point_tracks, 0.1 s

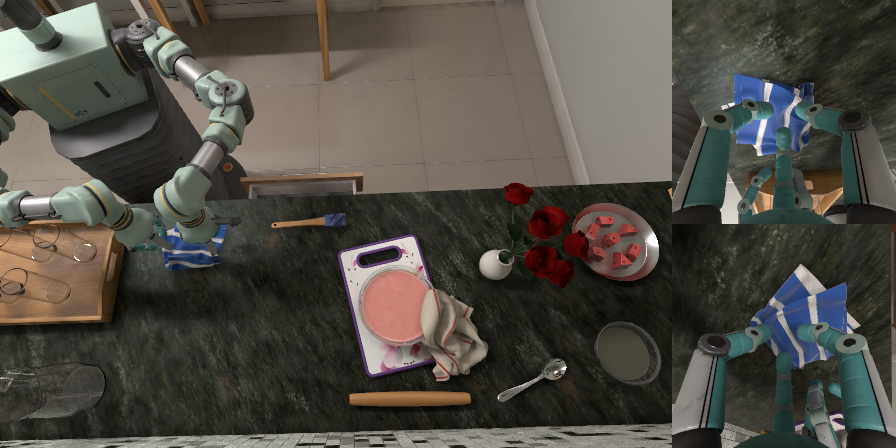R -456 47 977, 15 38 91, 84 -53 8, 31, tips 0 -24 147, 21 12 147, -20 12 147. L -331 42 974, -7 39 92, 55 78 -30, 27, tips 0 23 146, 18 -11 146, -18 -11 146. Base. Camera 1899, -4 -35 -93
0: (129.7, 223.4, 0.867)
1: (151.1, 246.2, 0.975)
2: (168.5, 235.6, 0.979)
3: (0.000, -0.024, 0.147)
4: (0.021, 0.012, 0.147)
5: (-0.020, 0.012, 0.147)
10: (194.9, 220.8, 0.864)
11: (211.8, 246.5, 0.967)
12: (203.6, 232.1, 0.981)
13: (0.000, 0.023, 0.146)
14: (0.018, -0.011, 0.146)
15: (-0.018, -0.011, 0.146)
base: (0.000, 0.000, 0.000)

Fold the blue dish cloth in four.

0: (127.7, 213.1, 0.866)
1: (148.4, 236.6, 0.974)
2: (166.0, 226.1, 0.978)
5: (-0.020, 0.011, 0.147)
10: (195.9, 210.5, 0.862)
11: (216.0, 235.7, 0.967)
12: (203.2, 222.9, 0.978)
13: (0.000, 0.024, 0.147)
14: (0.020, -0.012, 0.146)
15: (-0.020, -0.012, 0.146)
